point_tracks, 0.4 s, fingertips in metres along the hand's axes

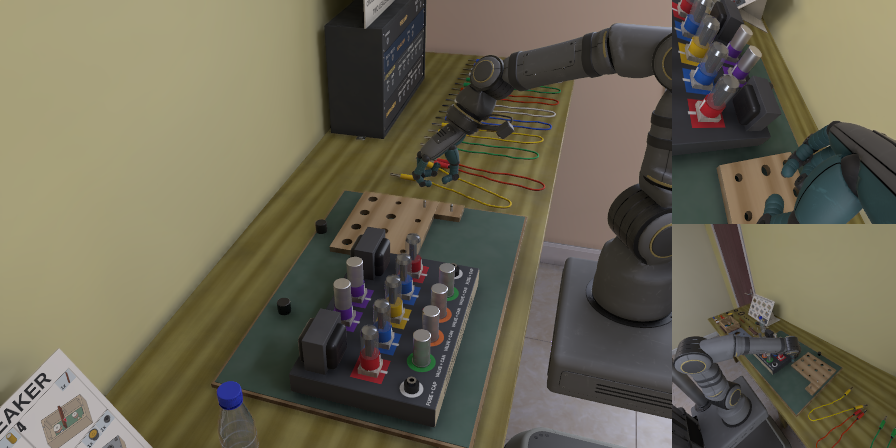R 184 -71 1215, 5 84 54, -97 18 -18, 11, tips 14 22 90, 15 55 91, 5 36 62. Base. Camera 781, -5 -83 -55
0: (436.8, 124.9, 1.150)
1: (442.7, 183.3, 1.218)
2: (427.0, 186.1, 1.212)
3 thumb: (0.014, 0.022, 0.090)
4 index: (0.015, 0.055, 0.091)
5 middle: (0.005, 0.036, 0.062)
base: (0.000, 0.000, 0.000)

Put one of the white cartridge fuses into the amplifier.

0: (449.7, 129.6, 1.262)
1: (453.4, 182.7, 1.330)
2: (440.7, 184.9, 1.326)
3 thumb: (0.015, 0.025, 0.090)
4 index: (0.015, 0.052, 0.091)
5 middle: (0.005, 0.036, 0.063)
